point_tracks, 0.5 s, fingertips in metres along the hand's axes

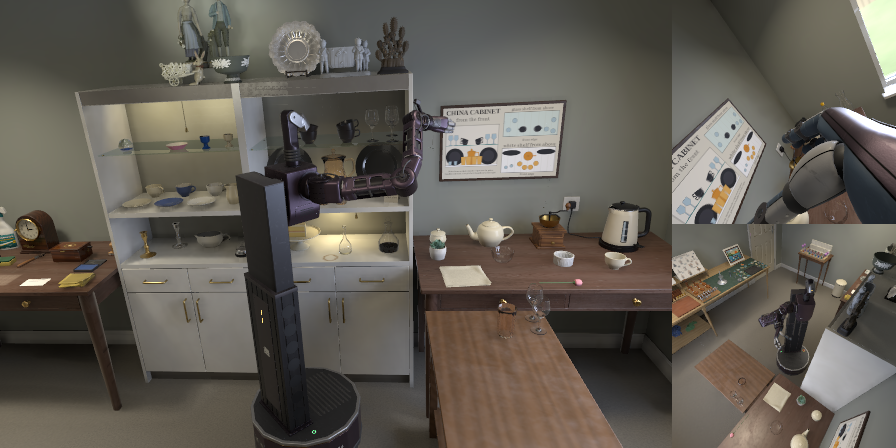R 429 -414 1911, 24 -8 97, 97 6 -24, 81, tips 13 -9 103, 17 84 106, 4 88 105, -10 88 102, -24 86 87. Base. Camera 1790, -6 -94 -35
0: (438.7, 118.1, 1.795)
1: (427.1, 122.1, 1.923)
2: (452.2, 122.2, 1.899)
3 thumb: (0.013, -0.009, 0.103)
4 index: (0.017, 0.084, 0.106)
5 middle: (0.004, 0.088, 0.105)
6 ring: (-0.010, 0.088, 0.102)
7 little: (-0.024, 0.086, 0.087)
base: (0.000, 0.000, 0.000)

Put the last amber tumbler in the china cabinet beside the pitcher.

0: (439.2, 118.3, 1.795)
1: (427.5, 122.3, 1.923)
2: (452.6, 122.4, 1.899)
3 thumb: (0.013, -0.009, 0.104)
4 index: (0.018, 0.087, 0.105)
5 middle: (0.004, 0.088, 0.106)
7 little: (-0.024, 0.087, 0.086)
base: (0.089, -0.118, -0.137)
